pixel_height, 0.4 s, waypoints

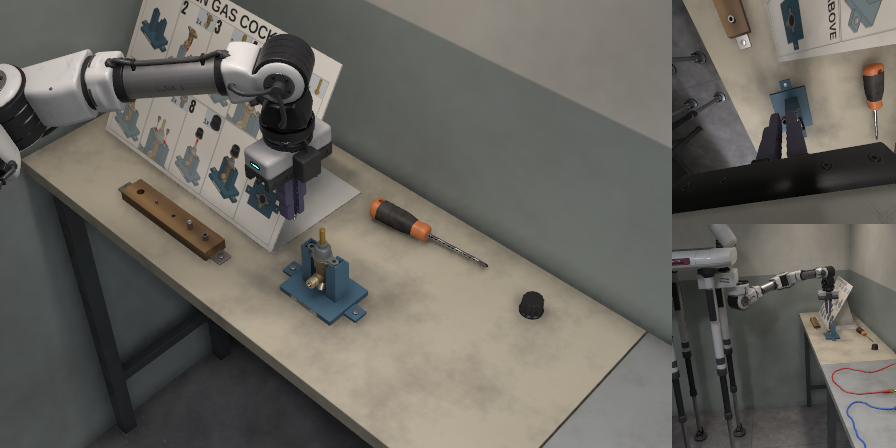R -65 883 955, 0 100 1, 71 -1 70, 8. Base. Camera 1025, 0 69 72, 100 1 0

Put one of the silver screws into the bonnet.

R307216132500496499498 B500500500
